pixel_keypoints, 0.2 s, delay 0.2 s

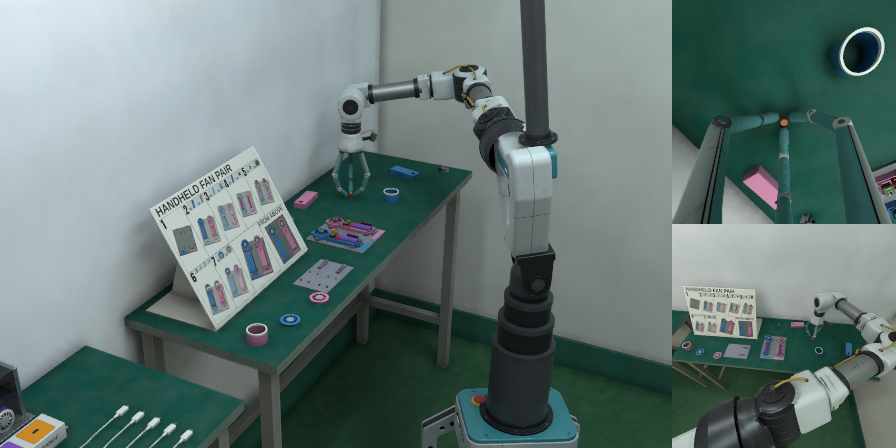R 46 -98 2654, 0 90 44, 1 44 -90, 18, tips 0 -16 199, 13 8 199, -14 8 199. Base. Camera 1097, 0 -90 -44

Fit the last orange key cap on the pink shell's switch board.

R514399500513449498514455502t500507500i495497500m507497500 B500500500
